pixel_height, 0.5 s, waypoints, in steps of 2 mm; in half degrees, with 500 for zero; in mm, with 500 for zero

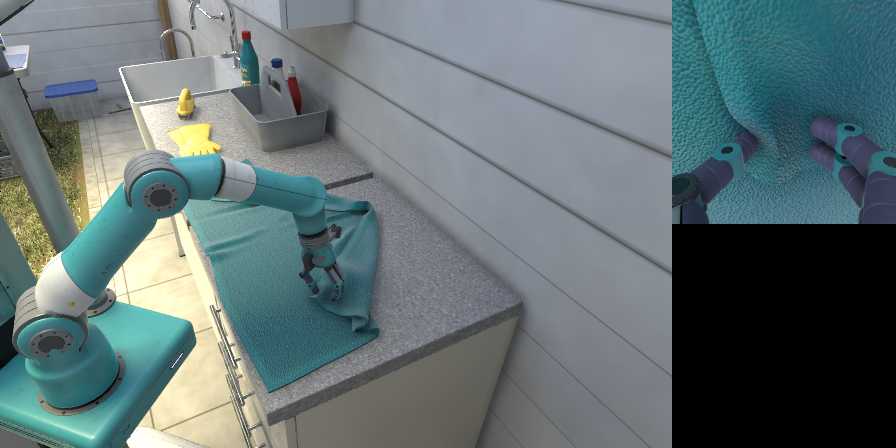R -23 683 705, 15 99 -8, 88 -16 -45, 34, tips 0 -24 122, 10 24 123, -10 24 123. Camera 1578, 0 58 81, 100 0 0

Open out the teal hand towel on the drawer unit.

R324290448500500500484t500509500i500492500m500492500
